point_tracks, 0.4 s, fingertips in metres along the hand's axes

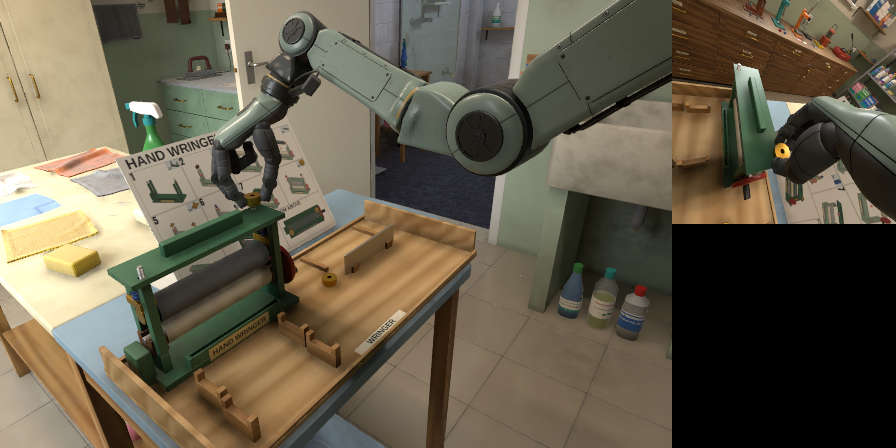R -142 -51 762, 9 92 39, -98 15 -13, 20, tips 19 36 148, 31 74 150, 8 76 150, -14 52 67. Base. Camera 1282, -4 -89 -45
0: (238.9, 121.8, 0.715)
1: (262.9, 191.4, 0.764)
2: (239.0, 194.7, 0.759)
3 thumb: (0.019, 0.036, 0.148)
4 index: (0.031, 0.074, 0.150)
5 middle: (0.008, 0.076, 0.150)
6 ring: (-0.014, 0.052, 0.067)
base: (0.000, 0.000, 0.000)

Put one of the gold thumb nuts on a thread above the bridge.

0: (239.2, 123.0, 0.716)
1: (258.8, 193.0, 0.764)
2: (243.8, 195.1, 0.761)
3 thumb: (0.020, 0.045, 0.146)
4 index: (0.030, 0.068, 0.148)
5 middle: (0.008, 0.070, 0.147)
